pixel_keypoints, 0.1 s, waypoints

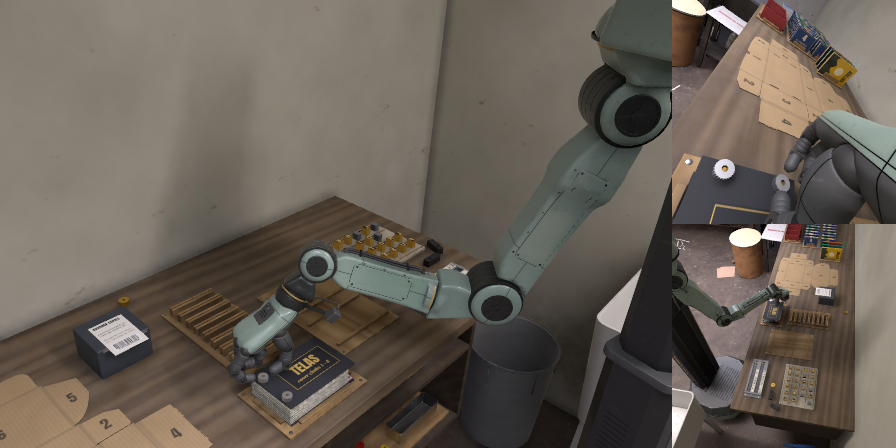R -146 303 1197, -4 88 48, -90 18 -41, 14, tips 22 33 128, 23 80 130, 8 52 90, -13 48 79. Base. Camera 899, 3 -88 -48

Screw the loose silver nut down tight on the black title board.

R423656499432720505417736493t500499500i500501500m500500499r500500500 B500500500
